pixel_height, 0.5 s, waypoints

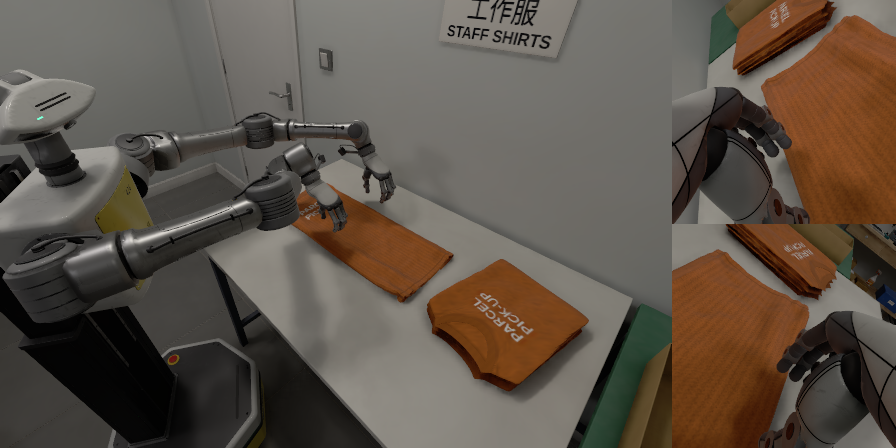R -24 671 852, 5 100 5, 70 0 -71, 61, tips 12 12 134, 25 90 135, 6 90 135, -11 90 132. L 132 673 1003, -1 100 0, -70 0 72, 62, tips 12 -12 134, 25 -90 135, 7 -90 135, -11 -90 132. Base. Camera 792, -1 63 78, 100 2 0

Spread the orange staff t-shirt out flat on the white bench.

R332239031497501501501t500500500i500500500m500500500r500500500 L373212031500500499501t500500500i500500500m500500500r500500500 B500500500
